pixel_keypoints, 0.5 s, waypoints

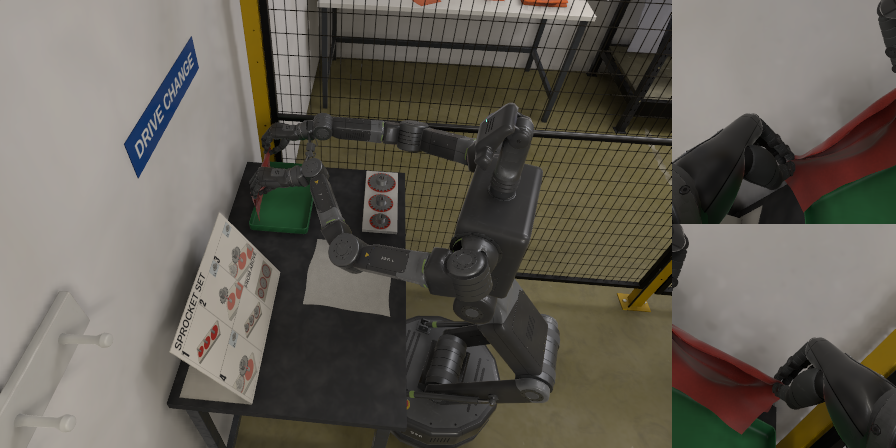R -241 -261 1671, -57 52 64, -82 -43 -38, 1, tips 16 36 124, 21 51 126, 4 52 126, -13 47 122, -28 49 109. L -258 -111 1539, -57 52 64, 82 43 38, 0, tips 15 -32 124, 21 -46 124, 4 -46 124, -12 -47 122, -27 -49 109. Base. Camera 2073, 1 -67 -75

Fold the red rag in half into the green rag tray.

R454375527440408526438407529t500509497i499493497m500497499r500500500l500500499 L446435527432469527428465528t501495498i500504499m500500500l500500500 B500500500
